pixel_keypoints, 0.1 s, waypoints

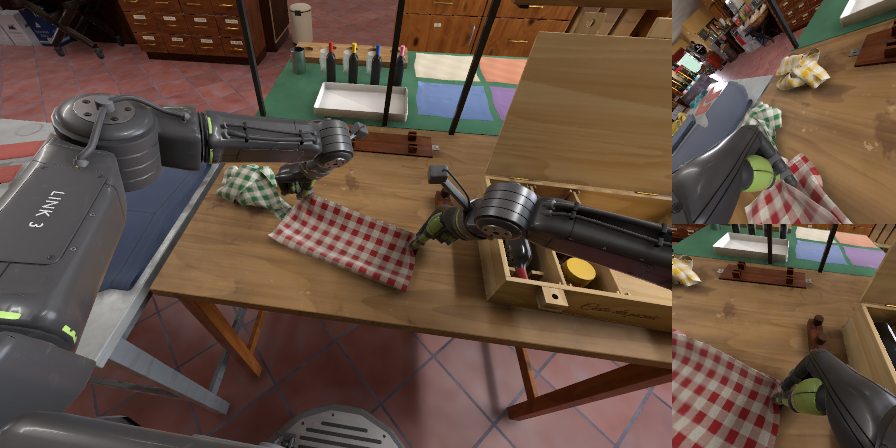R 169 38 612, -49 60 63, 40 -49 78, 0, tips 13 44 125, 17 52 126, 6 45 63, -10 43 56, -22 42 51. L -74 -62 689, 1 67 74, 75 49 -45, 0, tips 10 -59 117, 22 -24 112, 6 -48 63, -10 -43 56, -22 -42 51. Base. Head 8 50. Camera 529, 0 -64 -77

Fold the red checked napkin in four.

R624469515579527511581520511t507538481i508463478m500500500r500500500l501499501 L465395515472462512466457512t507485492i501505496m500503499r500500500l501501501 B500500500 E500500
